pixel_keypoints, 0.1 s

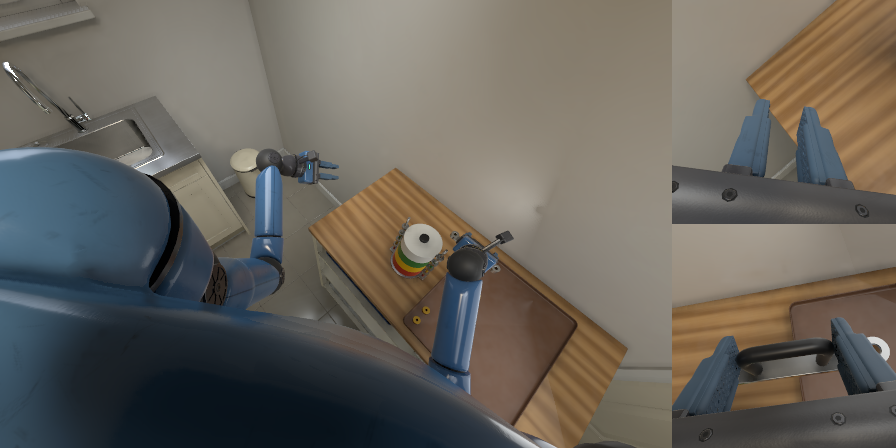R 431 68 721, 61 -12 78, 64 66 -39, 77. L -8 -176 816, 82 0 58, -3 100 3, 26. Base. Camera 1754, 0 -50 -86

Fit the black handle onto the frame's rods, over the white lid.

R625538460620510464646541467 B500500500
